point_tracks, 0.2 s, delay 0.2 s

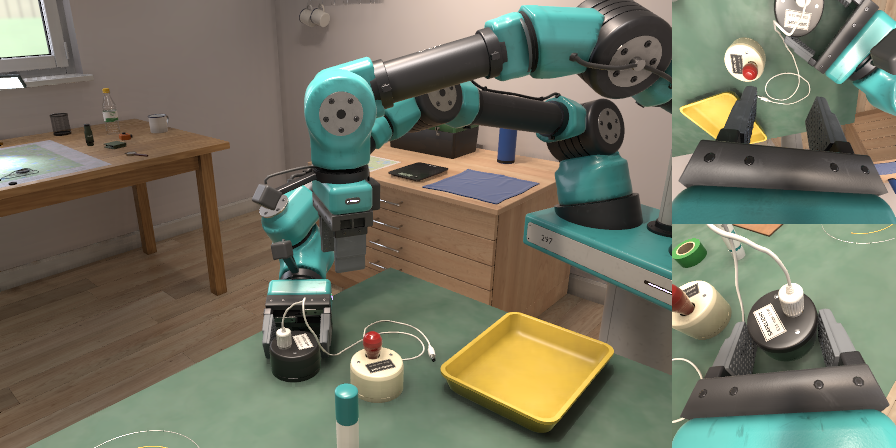R -57 172 797, -2 67 -74, -100 2 5, 69. L 8 36 736, 2 93 38, -28 -36 89, 56. Camera 474, -3 -93 -36
0: (301.1, 280.4, 0.886)
1: (326.4, 342.9, 0.795)
2: (264.4, 343.6, 0.800)
10: (339.4, 162.1, 0.691)
11: (333.1, 239.2, 0.770)
12: (349.9, 262.1, 0.702)

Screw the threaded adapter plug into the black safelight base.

0: (296.1, 282.8, 0.879)
1: (312.5, 346.9, 0.787)
2: (259.6, 345.9, 0.794)
10: (359.7, 138.4, 0.674)
11: (350.8, 219.2, 0.754)
12: (370.9, 241.8, 0.683)
